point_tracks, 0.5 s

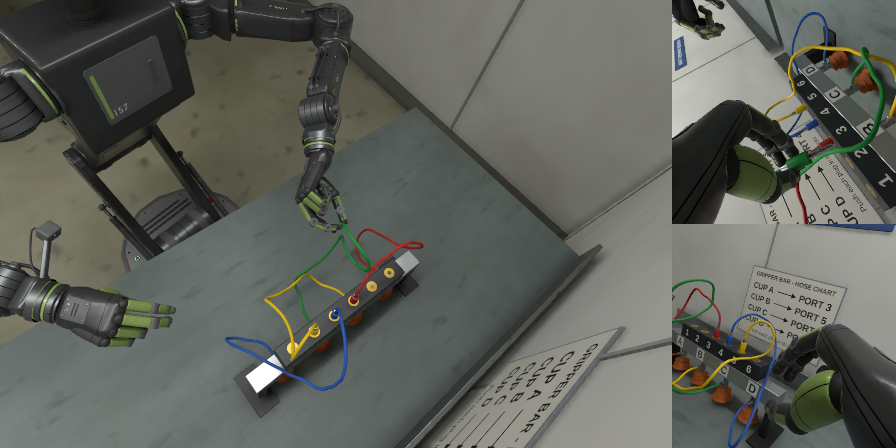R -296 148 659, 60 28 75, 76 10 -65, 26, tips 15 26 125, 24 67 125, 7 67 125, -10 40 66, -21 39 59. L 1 -2 767, 61 79 2, 76 -59 28, 8, tips 14 -34 125, 24 -57 126, 6 -56 125, -10 -43 56, -22 -41 51. Base. Camera 919, 12 -47 -87
0: (81.2, 302.1, 0.570)
1: (152.7, 308.0, 0.674)
2: (165.3, 314.6, 0.644)
3: (0.015, 0.026, 0.125)
4: (0.024, 0.067, 0.125)
5: (0.007, 0.067, 0.125)
6: (-0.010, 0.040, 0.066)
7: (-0.021, 0.039, 0.059)
10: (298.0, 173.2, 0.765)
11: (340.8, 217.8, 0.771)
12: (330.2, 226.1, 0.764)
13: (0.014, -0.034, 0.125)
14: (0.024, -0.057, 0.126)
15: (0.006, -0.056, 0.125)
16: (-0.010, -0.043, 0.056)
17: (-0.022, -0.041, 0.051)
base: (0.000, 0.000, 0.000)

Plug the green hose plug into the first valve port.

0: (81.3, 302.1, 0.570)
1: (152.8, 308.0, 0.674)
2: (165.4, 314.6, 0.644)
3: (0.015, 0.026, 0.124)
5: (0.007, 0.068, 0.125)
10: (333.1, 199.5, 0.755)
11: (385.0, 235.4, 0.741)
12: (379.0, 242.5, 0.732)
13: (0.017, -0.057, 0.116)
14: (0.021, -0.044, 0.121)
15: (0.005, -0.047, 0.120)
17: (-0.021, -0.041, 0.051)
